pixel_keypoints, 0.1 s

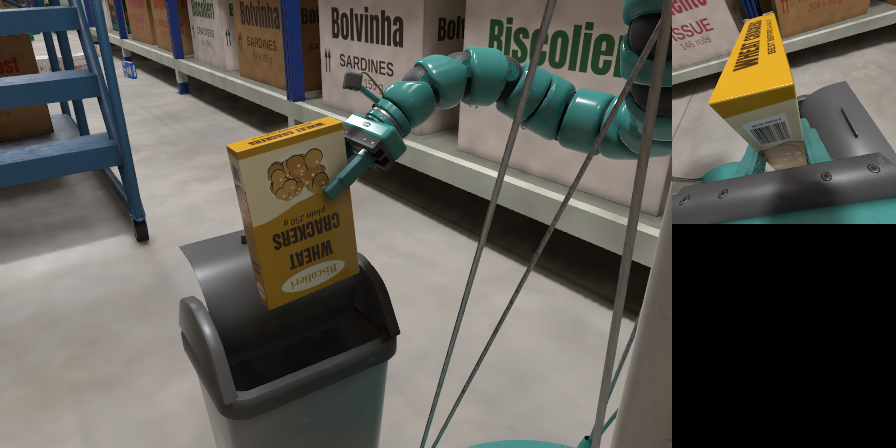R -17 -57 813, -70 70 -14, -50 -34 79, 40. Camera 955, -4 -91 -42

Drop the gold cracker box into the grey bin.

R542365498494455499477438494
